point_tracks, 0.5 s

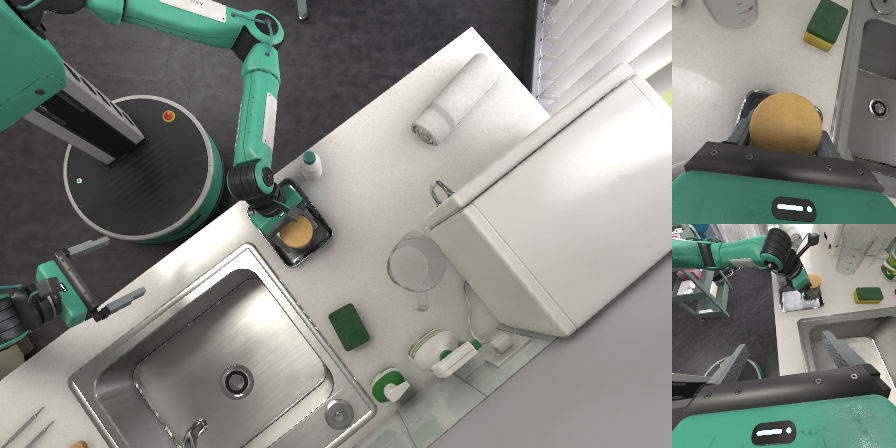R -401 81 892, 61 -35 71, 63 76 -16, 110. L -85 26 1110, 41 54 74, -72 69 -11, 72. Camera 1162, 0 -14 -99
0: (52.3, 296.6, 0.807)
1: (99.5, 239.9, 0.903)
2: (138.5, 294.4, 0.882)
10: (271.9, 204.8, 1.021)
11: (283.6, 248.3, 1.105)
12: (312.6, 220.6, 1.115)

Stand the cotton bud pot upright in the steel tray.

0: (52.1, 296.5, 0.807)
1: (99.4, 239.9, 0.903)
2: (138.3, 294.4, 0.882)
10: (272.0, 205.3, 1.025)
11: (279.7, 252.4, 1.107)
12: (316.7, 217.0, 1.120)
